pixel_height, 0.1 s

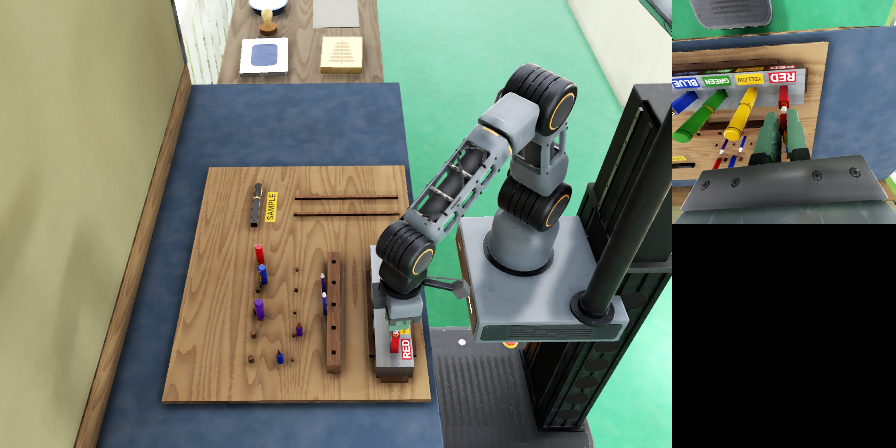R 99 935 642, -1 100 -1, 13 0 -99, 11. Base. Camera 1088, -1 73 68, 100 1 0

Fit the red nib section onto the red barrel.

R397322141500500500497 B500500500
